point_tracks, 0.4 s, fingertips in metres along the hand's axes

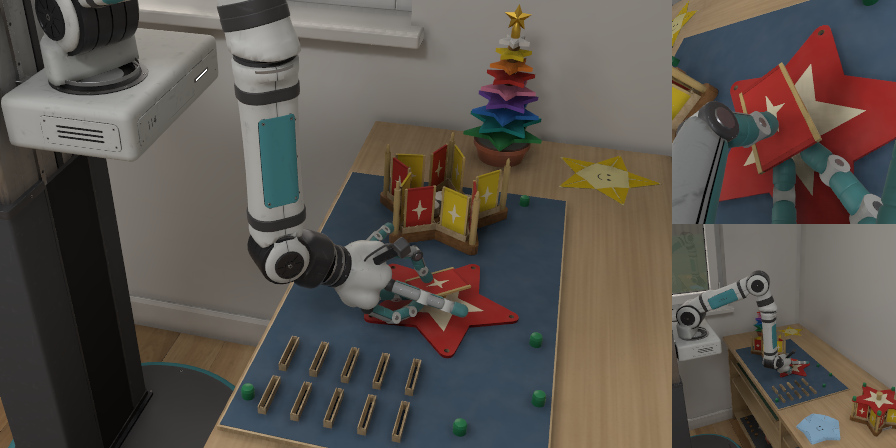R 122 97 1225, 79 24 57, -47 83 30, 26, tips 0 -21 147, 113 -37 129, 12 17 147, -12 17 147, -112 -37 129. Base. Camera 1561, 0 -84 -54
0: (354.2, 270.7, 1.157)
1: (423.3, 275.0, 1.218)
2: (408.2, 299.4, 1.231)
3 thumb: (0.000, -0.021, 0.147)
4 index: (0.113, -0.037, 0.129)
5 middle: (0.012, 0.017, 0.147)
6 ring: (-0.012, 0.017, 0.147)
7 little: (-0.112, -0.037, 0.129)
base: (0.000, 0.000, 0.000)

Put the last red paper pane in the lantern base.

0: (354.9, 270.6, 1.157)
1: (422.1, 277.9, 1.220)
2: (410.8, 296.3, 1.230)
3 thumb: (0.000, -0.016, 0.147)
5 middle: (0.008, 0.012, 0.147)
6 ring: (-0.009, 0.012, 0.147)
7 little: (-0.113, -0.037, 0.129)
